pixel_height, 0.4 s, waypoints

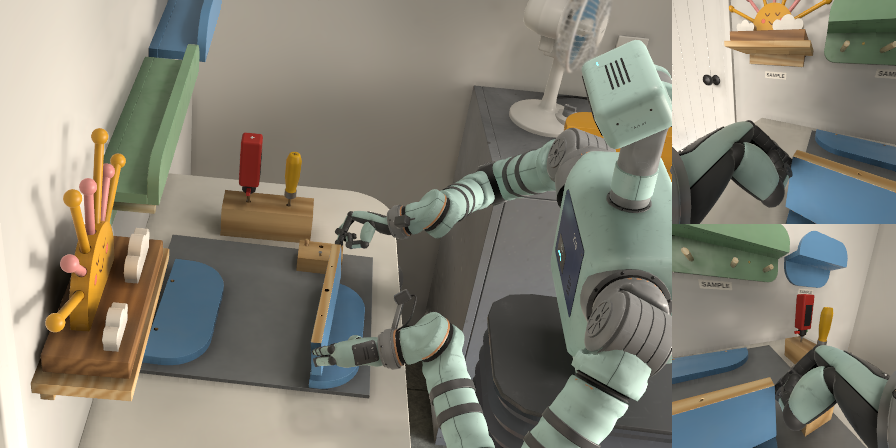R 119 1067 1445, -61 70 -37, -63 -14 77, 0, tips 18 37 67, 15 37 104, 5 37 62. L 90 1071 1156, -55 61 57, 78 12 62, 0, tips 18 -37 67, 14 -45 106, 5 -37 62. Base. Camera 1174, 6 57 82, 99 -11 0

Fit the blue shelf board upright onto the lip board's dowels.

R337248107500499500500t500500500i502489494m500500500 L320349104501501500500t500500501i502511496m500500500 B500500500
